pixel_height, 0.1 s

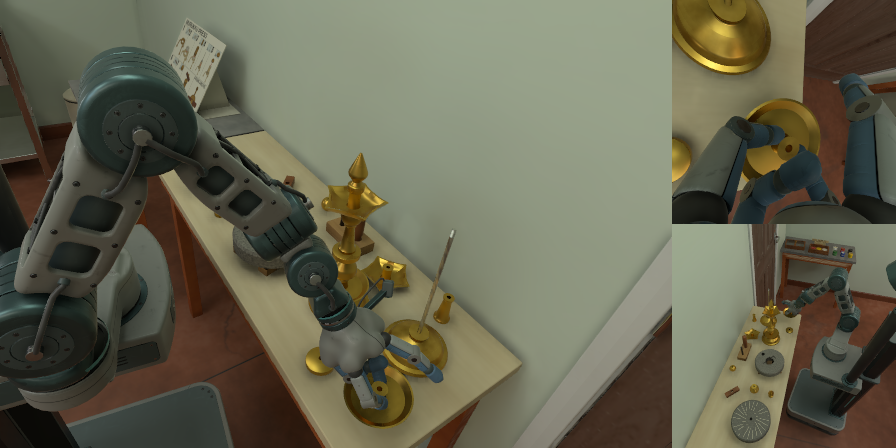R 131 617 380, 50 85 -15, -11 -12 -99, 18, tips 0 -12 155, 93 0 158, 0 25 159, 23 0 99. Base. Camera 698, 6 61 79, 100 -10 0

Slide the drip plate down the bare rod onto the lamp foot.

R384367132500500500485t500508496i500500500m500487495r500500500
